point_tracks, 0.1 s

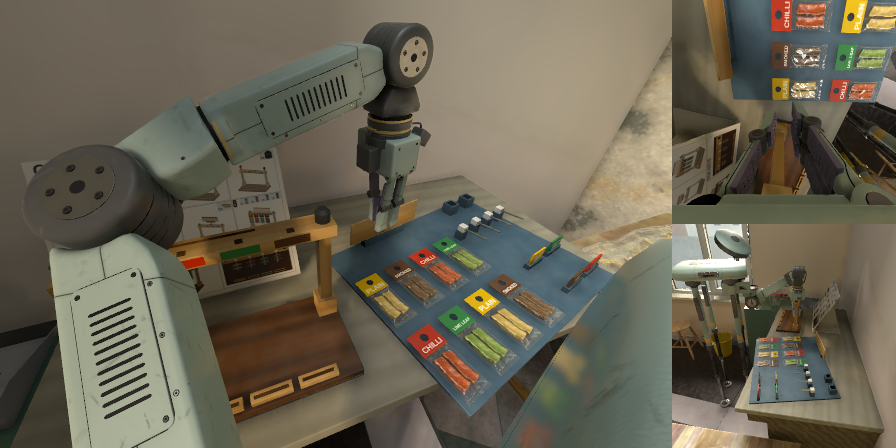R 79 -16 508, 1 81 59, 56 48 -67, 19. Base. Head -40 36. Camera 494, 0 -81 -59
0: (385.8, 148.9, 0.437)
1: (372.5, 208.8, 0.521)
2: (387.2, 219.1, 0.495)
base: (0.000, 0.000, 0.000)
head: (-0.701, 0.628)

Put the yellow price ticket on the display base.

0: (391.8, 158.9, 0.459)
1: (377.7, 214.9, 0.543)
2: (391.9, 225.1, 0.517)
